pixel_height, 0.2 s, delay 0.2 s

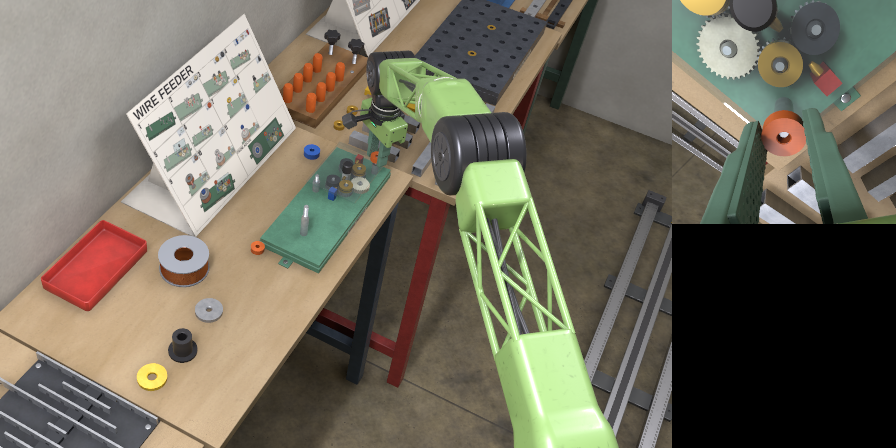R 211 1291 1435, 0 100 0, -53 0 85, 28. Base. Camera 1352, 7 72 69, 100 -9 0

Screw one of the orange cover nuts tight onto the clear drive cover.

R376159061500512500489 B500500500
